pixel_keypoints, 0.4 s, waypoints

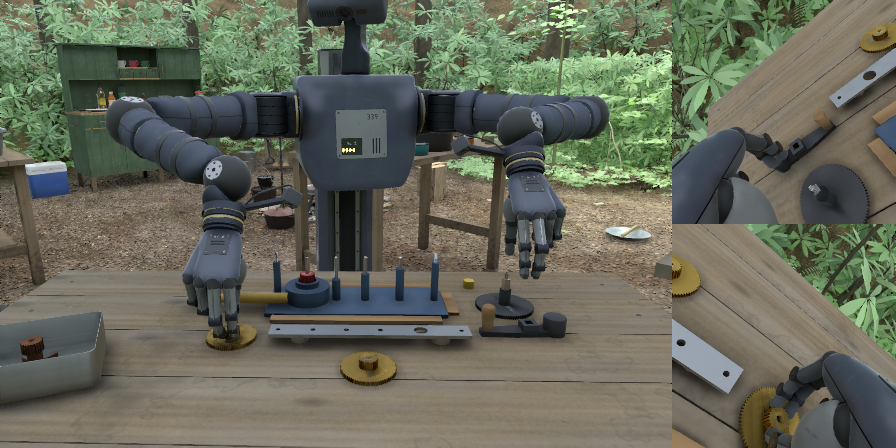R -154 147 732, 1 96 28, -3 28 -96, 15, tips 15 32 123, 24 63 125, 6 62 125, -10 40 61, -21 40 55. L 294 55 808, 1 96 28, 3 -28 96, 87, tips 15 5 125, 24 -98 126, 6 -97 125, -10 -40 66, -22 -39 60. Base. Camera 360, -1 -96 -27

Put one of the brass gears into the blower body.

R388532500396644490392654510t502515495i499491497m500493497r500501496l500501497 L688440500672536491691565510t500507498i492493498m500554451r500500499l500500500 B500500500
